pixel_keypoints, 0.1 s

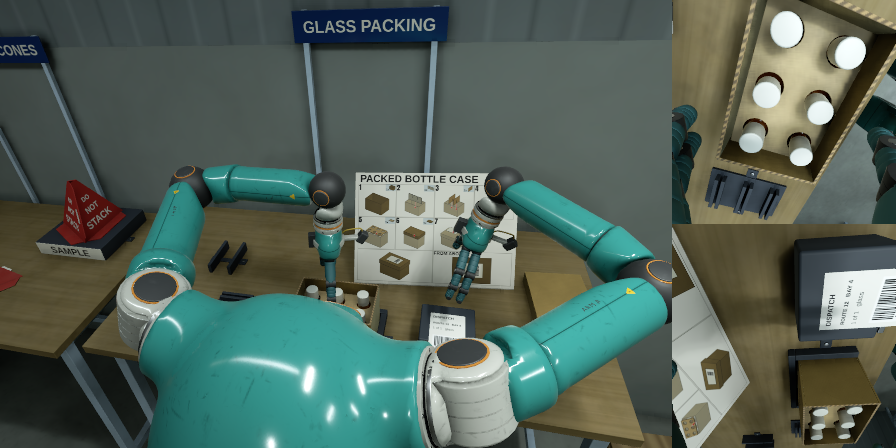R 266 103 985, -23 76 61, -24 57 -79, 126, tips 0 -89 137, 12 88 138, -12 88 137. L -14 128 986, 1 83 56, 7 56 -82, 126, tips 0 75 145, 12 -74 146, -12 -74 147. Base. Camera 1681, -6 -82 -57

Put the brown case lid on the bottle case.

R659514497646543496628602510t500502501i500497502m500497502 L487510511498606511477548504t500499500i500501500m500500500 B500500500
